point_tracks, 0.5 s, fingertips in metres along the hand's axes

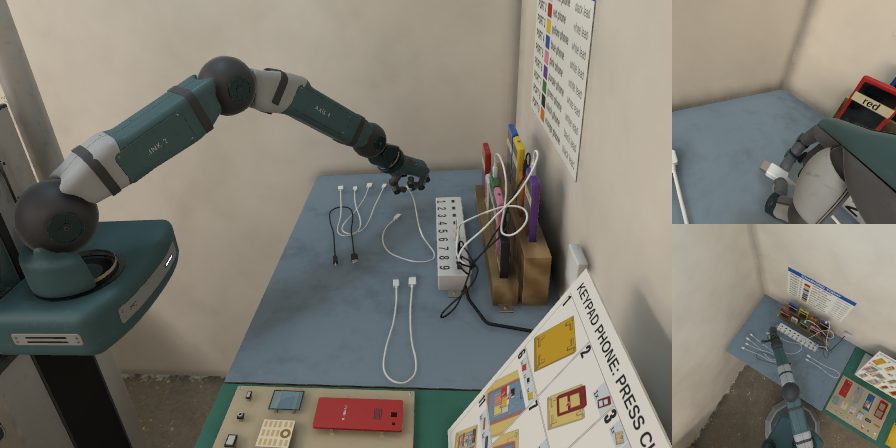R 182 -78 1339, 2 65 76, 97 -19 14, 4, tips 18 33 106, 19 59 108, 6 45 63. Base. Camera 606, -11 -88 -46
0: (412.2, 155.4, 1.248)
1: (403.7, 192.4, 1.337)
2: (412.7, 190.7, 1.340)
3 thumb: (0.018, 0.033, 0.106)
4 index: (0.019, 0.059, 0.108)
5 middle: (0.006, 0.045, 0.063)
base: (0.000, 0.000, 0.000)

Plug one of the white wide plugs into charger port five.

0: (412.2, 148.6, 1.221)
1: (411.5, 191.4, 1.297)
2: (418.5, 188.3, 1.302)
3 thumb: (0.020, 0.052, 0.096)
4 index: (0.022, 0.040, 0.096)
